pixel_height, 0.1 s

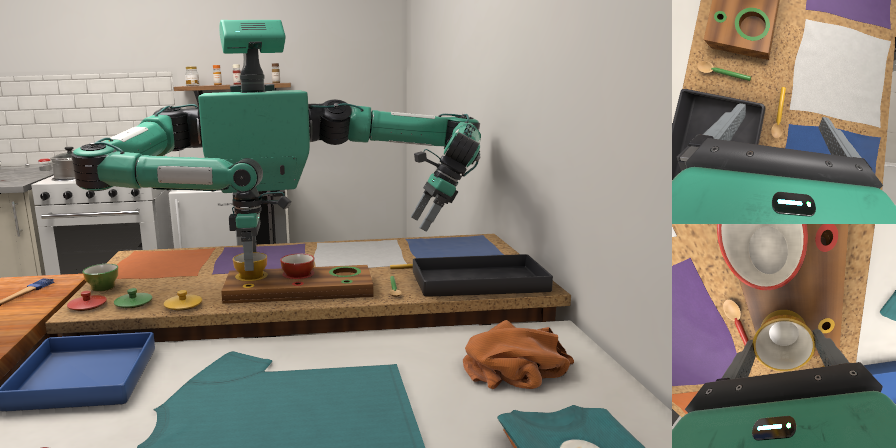R -221 429 1356, -1 100 -1, 5 -1 -100, 83. L 209 373 1475, -50 86 -3, -5 1 100, 110. Base. Camera 503, -1 25 97, 100 3 0

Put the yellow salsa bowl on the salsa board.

R250260069500500500495 L419219130 B500500500
